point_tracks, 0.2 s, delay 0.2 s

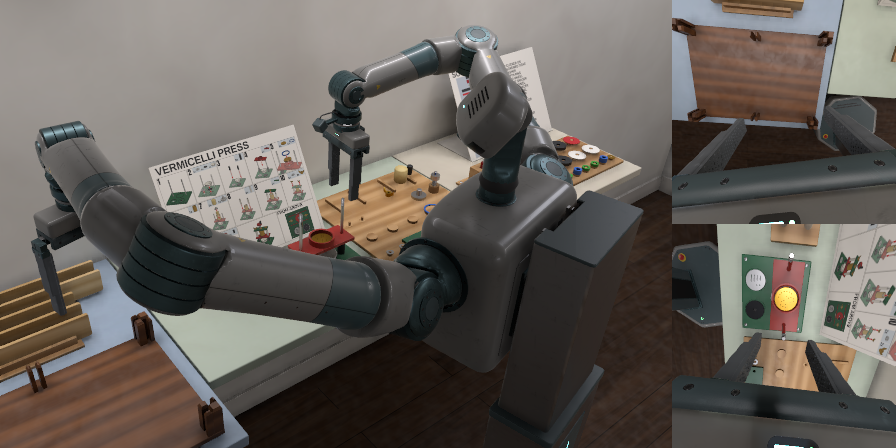R 19 -90 1703, -3 83 55, -57 -47 68, 73. L -402 104 1157, -2 83 56, 64 -41 65, 128. Base. Camera 1080, 3 -83 -56
0: (344.5, 143.1, 1.636)
1: (353.5, 195.0, 1.671)
2: (332.0, 178.6, 1.734)
10: (82.4, 225.5, 1.090)
11: (131.9, 264.7, 1.205)
12: (55.5, 306.5, 1.109)
base: (0.000, 0.000, 0.000)

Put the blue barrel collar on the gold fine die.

0: (379.6, 139.8, 1.710)
1: (387.0, 189.9, 1.743)
2: (367.2, 173.9, 1.809)
10: (82.8, 225.0, 1.091)
11: (132.3, 264.3, 1.205)
12: (55.9, 306.0, 1.110)
